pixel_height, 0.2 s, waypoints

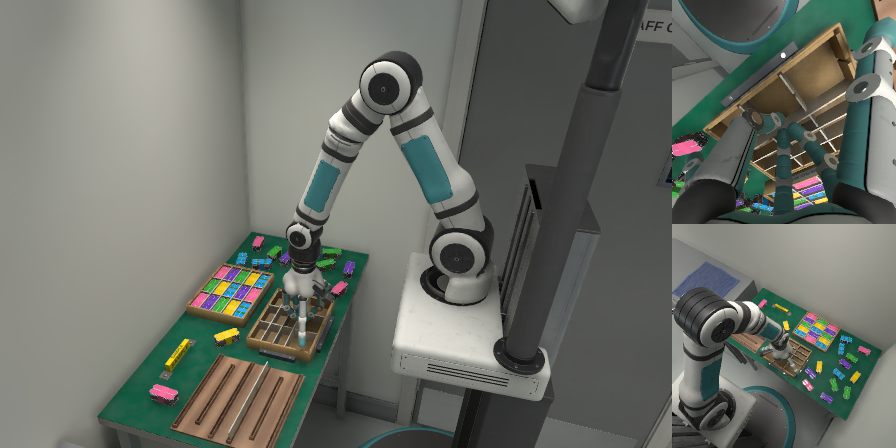R -47 868 1006, -1 100 0, -96 0 28, 8, tips 0 -11 146, 110 -35 132, 7 10 147, -7 10 147, -113 -36 129. Base. Camera 917, 2 51 86, 100 -4 0

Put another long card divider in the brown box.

R302314045500500500499t500500500i503499497m498500500r500500500l500500500 B500500500
